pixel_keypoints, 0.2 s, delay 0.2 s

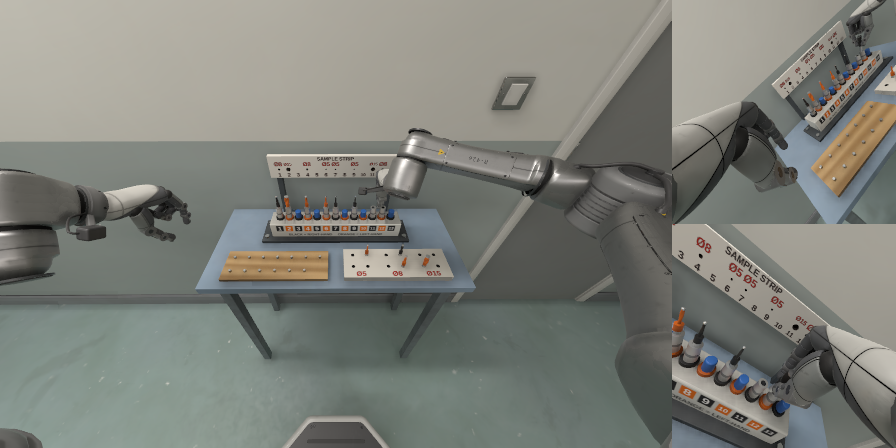R 138 -78 721, 2 53 85, 4 -85 53, 1, tips 17 38 134, 18 61 136, 7 49 69, -11 46 61. L -361 8 518, 6 57 82, -33 79 -53, 18, tips 15 -27 134, 17 -75 136, 7 -47 80, -11 -44 71. Base. Head 0 43. Camera 593, 0 -72 -69

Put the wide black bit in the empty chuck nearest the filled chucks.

R545422514538463518538459511t501508498i501492498m500500499r500501499 L301449500335516496349492503t500500500i500500500m500500500r500500500 B500500500 E500499
